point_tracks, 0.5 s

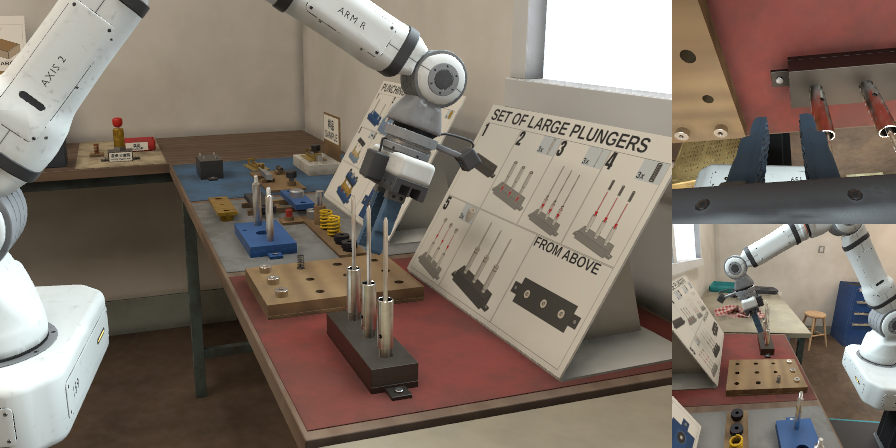R 46 22 985, -35 93 13, 29 24 -92, 24. Camera 392, -2 -97 -26
0: (403.1, 153.8, 0.969)
1: (364.8, 235.5, 1.005)
2: (376.0, 244.3, 0.965)

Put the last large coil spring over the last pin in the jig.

0: (354.7, 159.1, 1.084)
1: (321.8, 232.2, 1.121)
2: (330.2, 240.0, 1.080)
